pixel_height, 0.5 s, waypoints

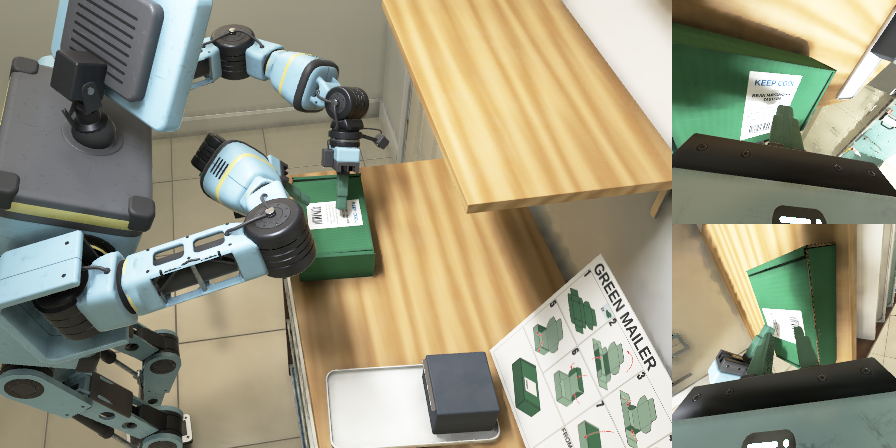R -66 1050 1025, 72 69 9, -69 72 -6, 29. L 24 1081 1060, -5 81 -59, 15 -58 -80, 0. Base. Camera 1188, 1 73 68, 100 -1 0

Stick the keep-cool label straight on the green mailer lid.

R308236157504495530522 L332210086500500500500
